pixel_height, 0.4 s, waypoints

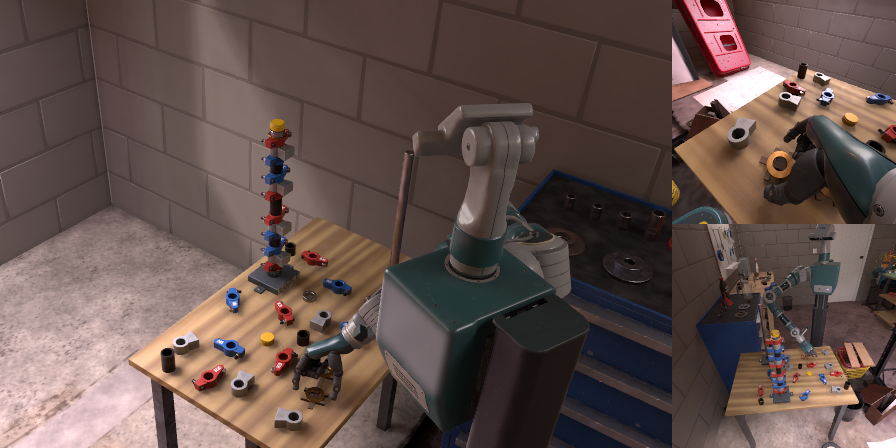R 33 1223 1132, -14 87 -47, -96 0 28, 48, tips 15 4 124, 15 90 126, 6 44 74, -10 40 66, -22 39 60. Base. Camera 1248, 4 57 82, 100 -6 0

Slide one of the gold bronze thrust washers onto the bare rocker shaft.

R315389022500500500501t500500500i500501500m500500500r500500500l500500500 B500500500
